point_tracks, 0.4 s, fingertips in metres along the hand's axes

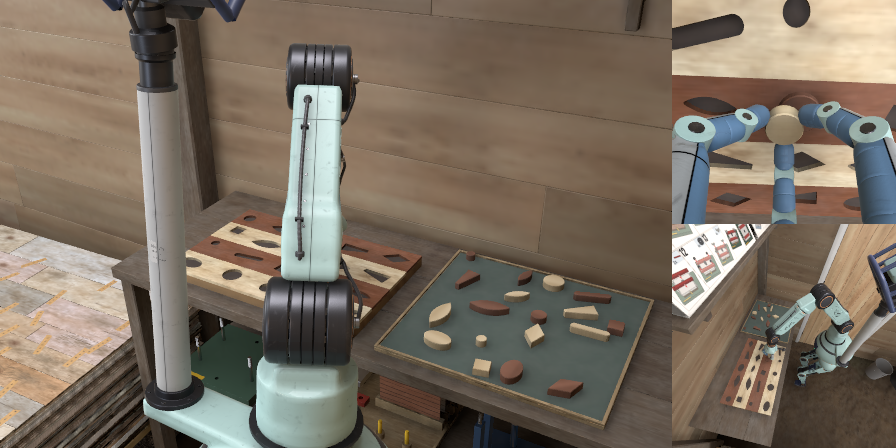R -21 93 1573, 4 88 47, -51 -39 77, 28, tips 0 -22 147, 19 11 147, -20 11 146. Base. Camera 904, -3 -88 -48
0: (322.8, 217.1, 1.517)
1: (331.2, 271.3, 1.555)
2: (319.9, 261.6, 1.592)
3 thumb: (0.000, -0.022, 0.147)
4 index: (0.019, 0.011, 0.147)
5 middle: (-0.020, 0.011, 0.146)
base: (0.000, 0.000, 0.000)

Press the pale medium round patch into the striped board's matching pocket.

0: (275.6, 218.4, 1.518)
1: (283.5, 271.0, 1.561)
2: (276.1, 264.3, 1.587)
3 thumb: (0.000, -0.019, 0.146)
4 index: (0.015, 0.009, 0.145)
5 middle: (-0.016, 0.009, 0.145)
